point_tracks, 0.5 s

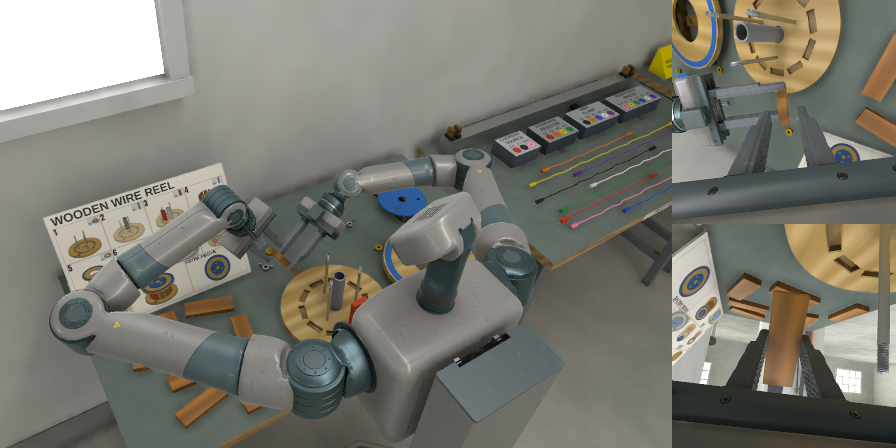R -129 93 1492, -62 77 -14, 73 51 -44, 41. L -158 63 1412, 27 38 88, -62 77 -14, 35. Base. Camera 2115, 8 -72 -69
0: (314.2, 223.4, 1.509)
1: (276.8, 252.9, 1.506)
2: (293.3, 265.8, 1.479)
10: (250.5, 230.8, 1.306)
11: (263.1, 257.8, 1.408)
12: (277.3, 240.3, 1.416)
base: (0.000, 0.000, 0.000)

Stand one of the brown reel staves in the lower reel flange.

0: (314.1, 223.4, 1.509)
1: (278.2, 254.2, 1.503)
2: (291.5, 264.5, 1.481)
10: (256.1, 234.6, 1.328)
11: (267.5, 260.9, 1.430)
12: (281.6, 243.8, 1.438)
